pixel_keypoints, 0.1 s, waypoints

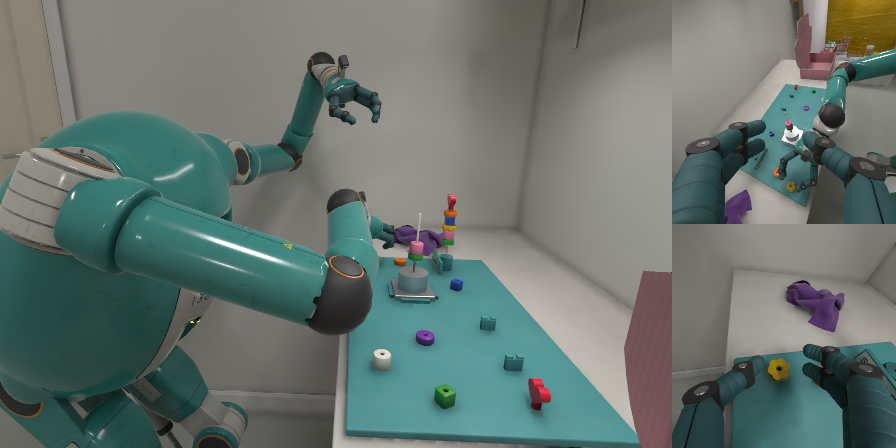R 92 46 946, 32 33 89, 95 -14 -28, 40, tips 0 -29 146, 12 28 146, -12 28 147. L 60 -244 870, 42 71 -57, -91 30 -29, 40, tips 0 29 146, 12 -28 147, -12 -28 147. Base. Camera 362, 2 -96 -27

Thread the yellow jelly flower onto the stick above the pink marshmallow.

R524507505522532506549528504t500500500i500500500m500500500 L503298500516342501536334499t500500500i500500500m500500500 B500500500
